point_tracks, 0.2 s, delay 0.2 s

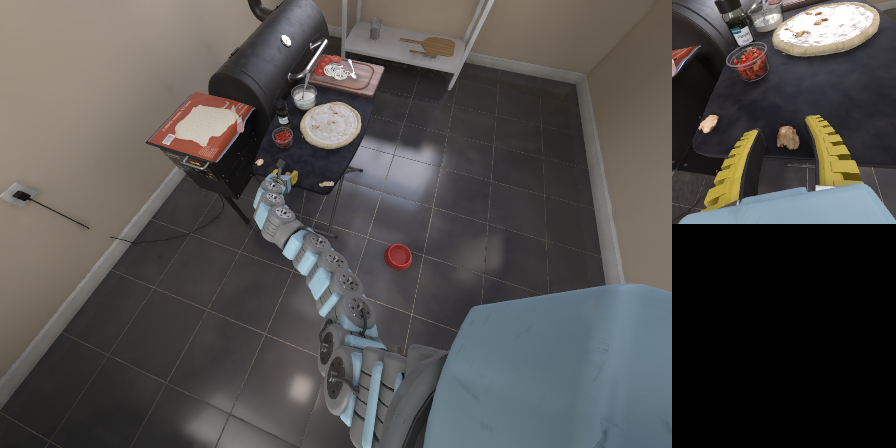R -200 -204 910, 8 -52 85, 100 8 -4, 53. Base. Camera 1496, 0 -42 -91
0: (276.9, 183.7, 0.808)
1: (276.8, 172.0, 0.911)
2: (294.5, 173.3, 0.908)
base: (0.000, 0.000, 0.000)

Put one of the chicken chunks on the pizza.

0: (277.2, 184.8, 0.816)
1: (277.6, 173.3, 0.920)
2: (294.2, 174.5, 0.917)
